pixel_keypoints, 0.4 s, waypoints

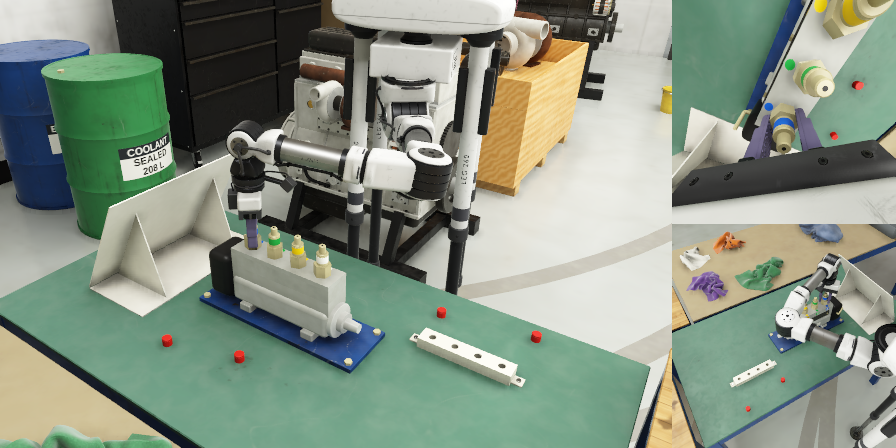R -181 29 1241, -1 87 49, 12 49 -87, 32. Base. Camera 809, 1 -87 -48

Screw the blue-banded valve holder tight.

R413444500417507504416529496
